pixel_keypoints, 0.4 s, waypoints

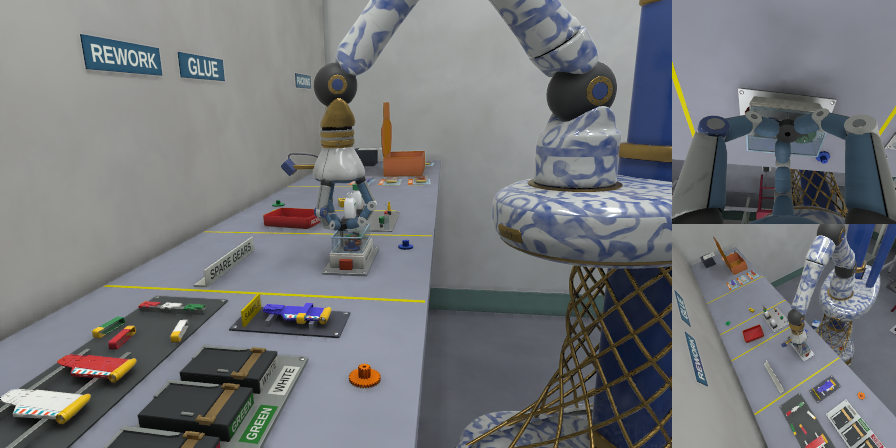R 9 8 853, 4 97 24, 59 -22 78, 20, tips 0 -15 130, 18 11 132, -16 8 132. Base. Camera 282, -4 -97 -25

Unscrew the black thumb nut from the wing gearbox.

R500408499504508504502503496t500511492i481489485m522491484 B500500500
